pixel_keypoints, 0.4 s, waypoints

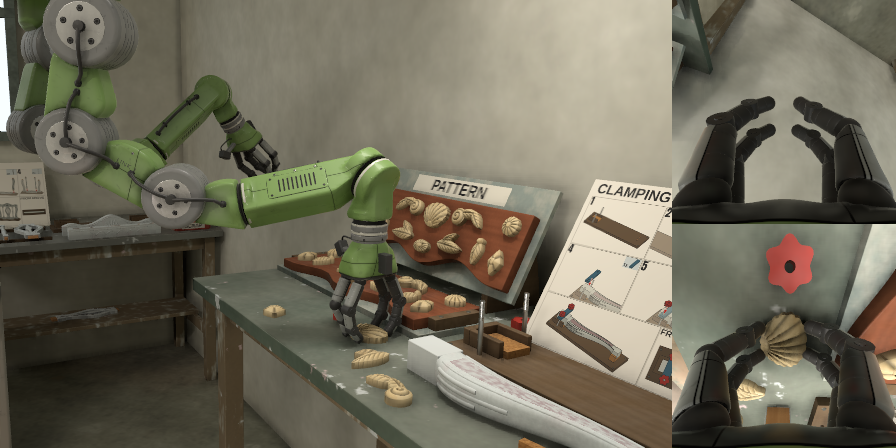R 52 173 1083, -1 99 17, 82 -9 56, 42, tips 19 -28 147, 18 30 146, -18 30 147, -18 -31 146. L -186 -134 1707, 44 72 53, -78 1 62, 19, tips 19 17 147, 18 -18 147, -18 -18 147, -18 17 147. Base. Camera 371, 2 -98 -17

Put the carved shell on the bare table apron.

R532519501520628506541621496t500515495i500479494m500478493r500522494 L405368500422423501435422499t500501500i500500500m500500500r500500500 B500500500
